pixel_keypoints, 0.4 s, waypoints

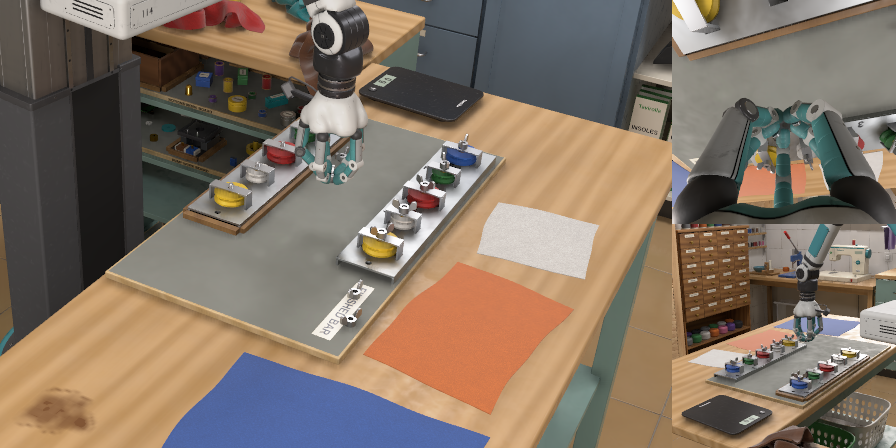R -9 -82 1833, -6 85 53, 100 8 -2, 14, tips 0 -13 143, 12 -6 142, 10 12 144, -10 12 144, -12 -6 143. Camera 997, 7 -85 -53

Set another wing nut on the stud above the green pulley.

R483262571473355568485355571t500502499i494504496m494494495r506494496l506503496
